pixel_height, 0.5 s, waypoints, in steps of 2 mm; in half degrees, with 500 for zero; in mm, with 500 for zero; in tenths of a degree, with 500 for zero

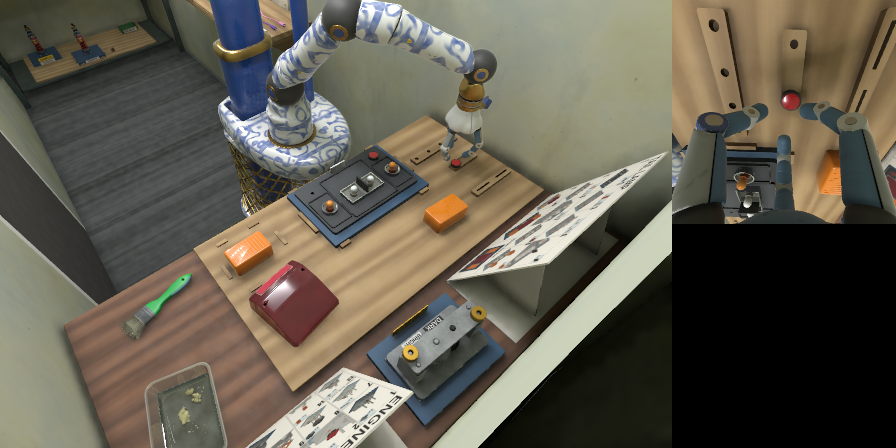R 312 738 833, -1 100 0, 18 1 -98, 42, tips 0 -29 146, 25 14 146, -25 15 147. Base. Camera 1574, -2 79 62, 100 2 0

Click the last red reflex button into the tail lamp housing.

R458155410499501499501t500500500i500500500m500500500 B500500500
